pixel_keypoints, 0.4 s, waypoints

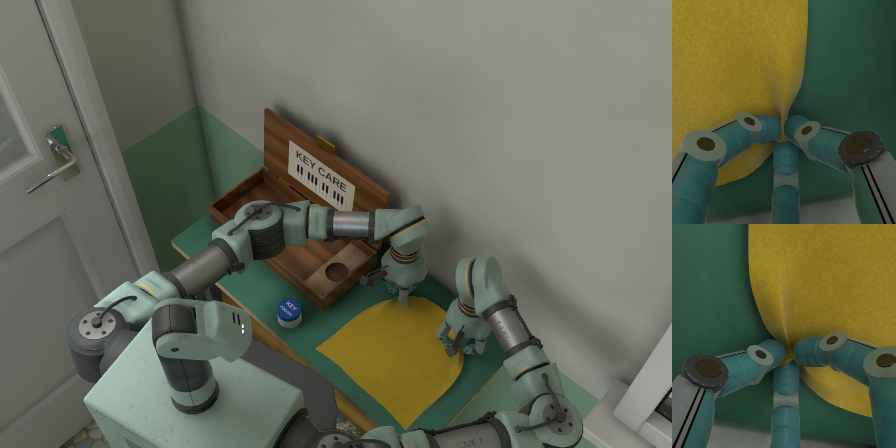R 262 246 1532, 2 62 78, -50 -67 55, 6, tips 0 -8 148, 14 8 142, -6 5 147. L 140 150 1610, 2 62 79, -87 -38 32, 5, tips 0 8 148, 9 -5 147, -11 -5 148. Base. Camera 1369, -1 -62 -78

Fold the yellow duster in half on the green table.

R638618484635675484624657486t500516491i495497498m519487487 L570541484559588485572597484t500483491i481511488m520510488 B500500500
